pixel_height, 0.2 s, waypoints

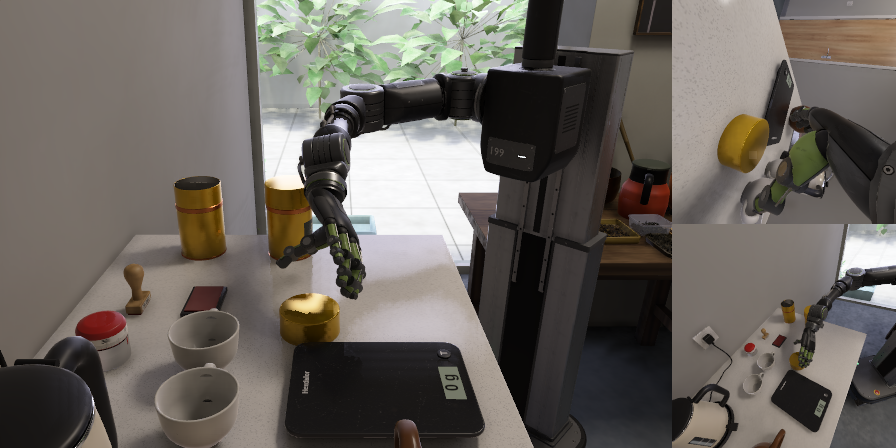R -31 373 688, -54 65 -54, 70 0 -71, 83, tips 16 -17 107, 25 115 100, 6 117 105, -11 117 100, -33 110 81. Camera 453, 0 39 92, 100 0 0

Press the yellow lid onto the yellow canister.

R313281075t500502500i500499500m500500500r500497503l501497503
